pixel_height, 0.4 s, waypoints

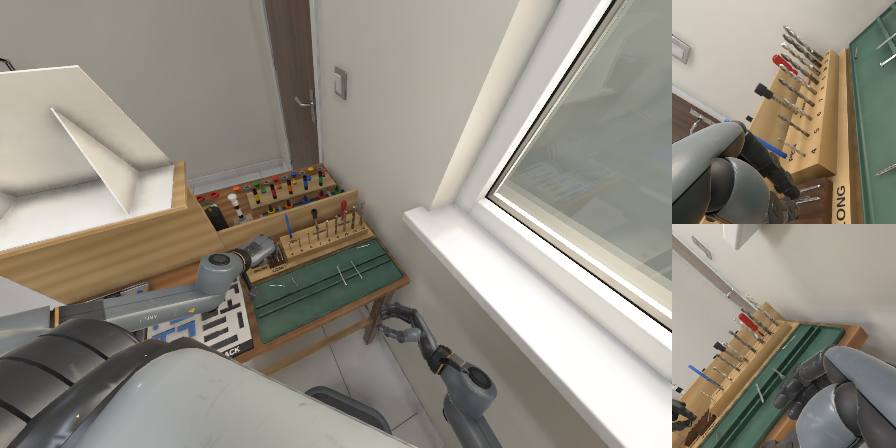R 126 608 209, -95 17 26, 29 16 94, 30, tips 17 23 123, 26 70 125, 6 70 124, -15 70 121. L -210 604 402, -6 93 37, -55 28 -79, 0, tips 16 -40 124, 24 -53 125, 6 -44 69, -13 -41 62. Base. Head 20 48. Camera 665, 0 74 67, 100 0 0

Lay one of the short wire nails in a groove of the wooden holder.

R383318057500500500501t500500500i500500500m500500500r500500500 L249252049498498501500t501495499i499505498m500500500r500500500 B500500500
